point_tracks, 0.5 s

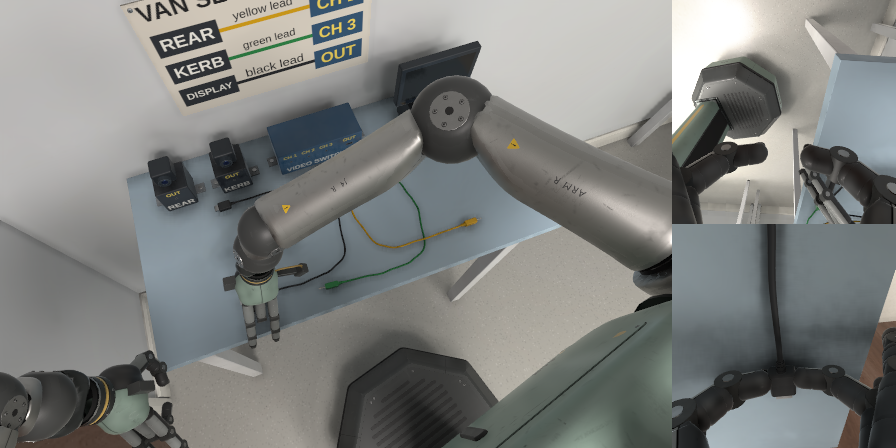R -168 153 829, -20 49 85, 33 85 -42, 15, tips 0 -19 127, 23 86 142, 0 14 130, -23 86 142. L -280 283 676, 27 32 91, -32 -86 40, 24, tips 0 22 129, 23 -100 131, 0 -20 130, -23 -100 131. Base. Camera 824, -3 -41 -91
0: (254.9, 275.3, 0.727)
1: (250.7, 290.0, 0.836)
2: (254.9, 306.0, 0.822)
3: (0.000, -0.019, 0.127)
4: (0.023, 0.086, 0.142)
5: (0.000, 0.014, 0.130)
6: (-0.023, 0.086, 0.142)
10: (112.0, 397.7, 0.568)
11: (165.2, 379.4, 0.685)
12: (169.3, 406.8, 0.667)
13: (0.000, 0.022, 0.129)
14: (0.023, -0.100, 0.131)
15: (0.000, -0.020, 0.130)
16: (-0.023, -0.100, 0.131)
base: (0.000, 0.000, 0.000)

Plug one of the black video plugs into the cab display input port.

0: (295.9, 248.5, 0.666)
1: (286.5, 267.4, 0.775)
2: (286.5, 277.5, 0.766)
3: (0.000, -0.003, 0.118)
4: (0.023, 0.084, 0.143)
5: (0.000, -0.012, 0.111)
6: (-0.023, 0.084, 0.143)
10: (112.2, 397.7, 0.567)
11: (165.4, 379.3, 0.685)
12: (169.5, 407.0, 0.667)
13: (0.000, 0.022, 0.128)
14: (0.023, -0.103, 0.129)
15: (0.000, -0.021, 0.130)
16: (-0.023, -0.103, 0.129)
